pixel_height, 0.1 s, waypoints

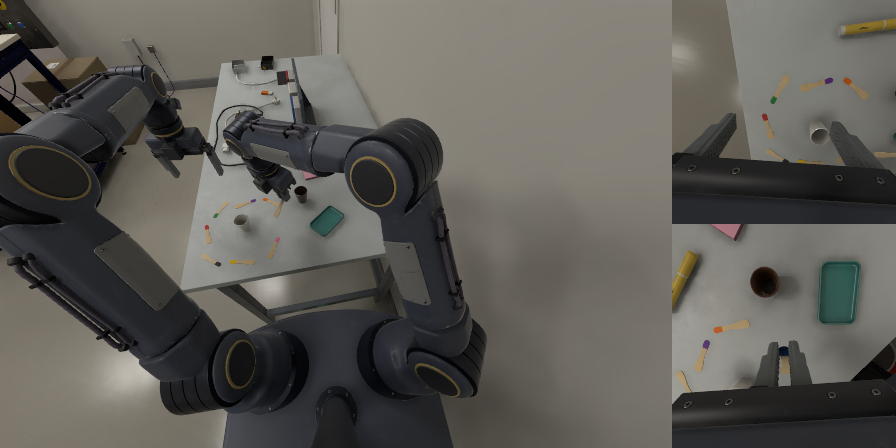R -149 491 420, 10 98 15, 83 0 -56, 11. L -385 442 465, 0 100 0, 100 0 8, 110. Camera 618, 0 84 55, 100 0 0

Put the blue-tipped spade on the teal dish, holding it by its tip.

R305196107477504517489 L197170176500500500500
